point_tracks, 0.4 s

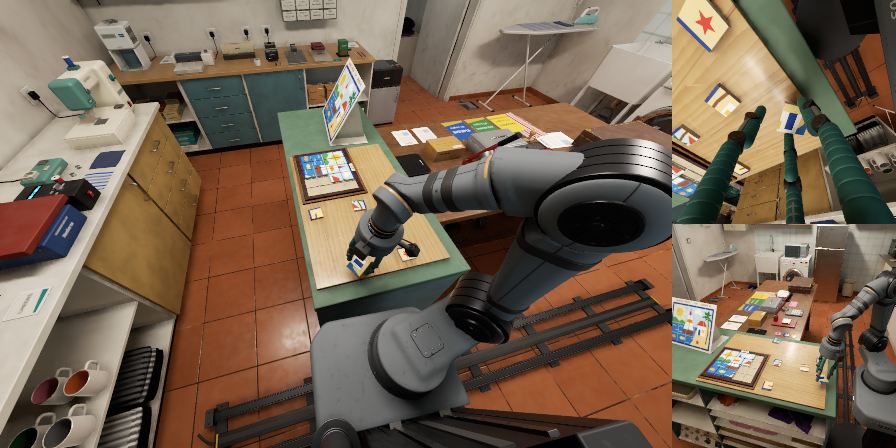R 77 106 655, -12 51 85, 31 83 -46, 57. Base. Head -10 52. Camera 647, 0 -61 -79
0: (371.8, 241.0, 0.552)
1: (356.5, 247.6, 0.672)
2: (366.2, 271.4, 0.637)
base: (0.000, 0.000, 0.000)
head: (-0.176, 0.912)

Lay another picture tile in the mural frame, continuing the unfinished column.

0: (358.9, 208.2, 0.608)
1: (353.7, 220.7, 0.729)
2: (348.8, 239.2, 0.692)
head: (-0.178, 0.912)
